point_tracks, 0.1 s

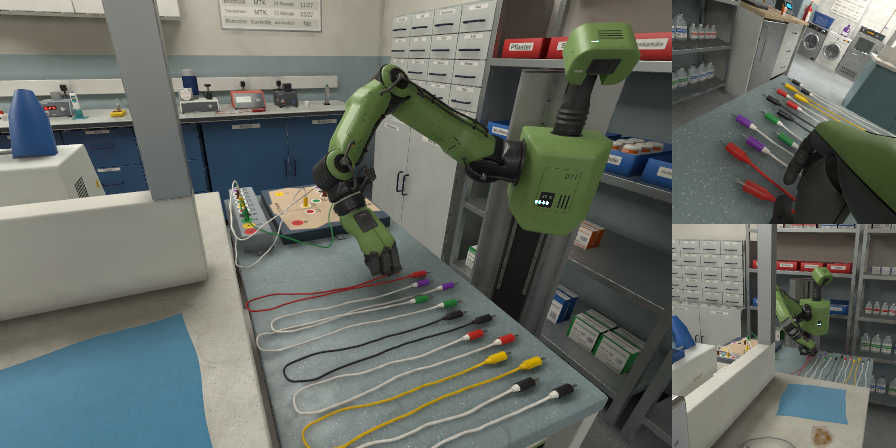R 94 94 687, 17 83 53, 49 39 -78, 6, tips 18 32 106, 18 62 108, 6 44 74, -10 41 66. Base. Camera 411, 1 -89 -45
0: (374.5, 220.1, 0.624)
1: (377.4, 266.4, 0.697)
2: (385.0, 272.7, 0.677)
3: (0.018, 0.032, 0.106)
4: (0.018, 0.062, 0.108)
5: (0.006, 0.044, 0.074)
6: (-0.010, 0.041, 0.066)
base: (0.000, 0.000, 0.000)

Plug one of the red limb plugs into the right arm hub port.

0: (376.5, 227.3, 0.633)
1: (379.7, 272.0, 0.707)
2: (387.3, 278.4, 0.687)
5: (0.006, 0.043, 0.074)
6: (-0.010, 0.041, 0.065)
